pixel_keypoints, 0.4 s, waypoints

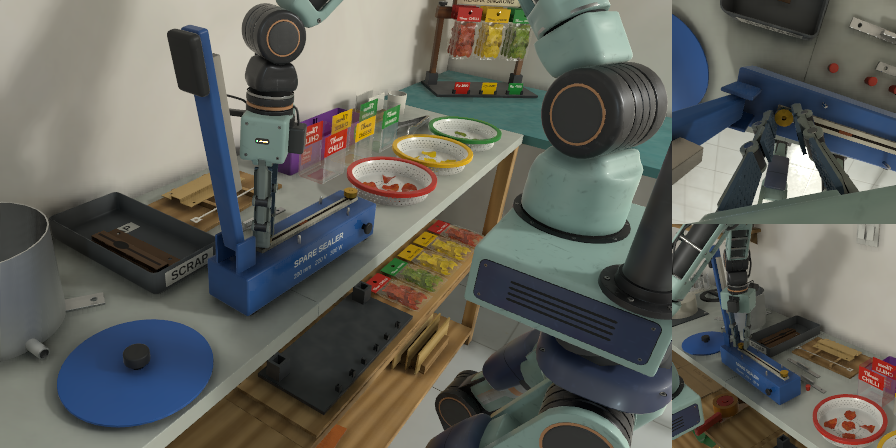R -108 6 835, -10 89 45, 7 -45 89, 24. Base. Camera 1307, 7 -87 -49

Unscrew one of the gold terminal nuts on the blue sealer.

R432392500427518494431493505 B500500500
